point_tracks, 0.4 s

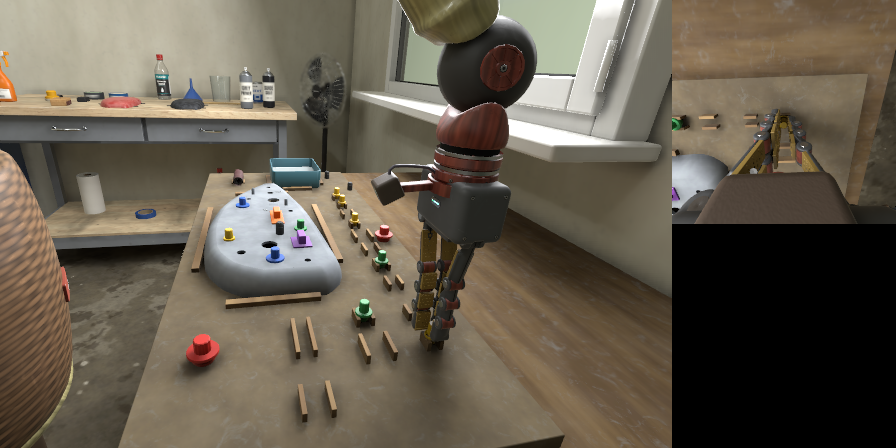R 120 114 442, -5 92 40, 22 40 -89, 11. Base. Camera 326, 5 -92 -39
0: (453.0, 226.8, 0.395)
1: (429.5, 310.9, 0.456)
2: (441.5, 327.1, 0.429)
base: (0.000, 0.000, 0.000)

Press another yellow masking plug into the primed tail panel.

0: (453.6, 218.6, 0.392)
1: (432.0, 307.0, 0.448)
2: (439.9, 317.4, 0.430)
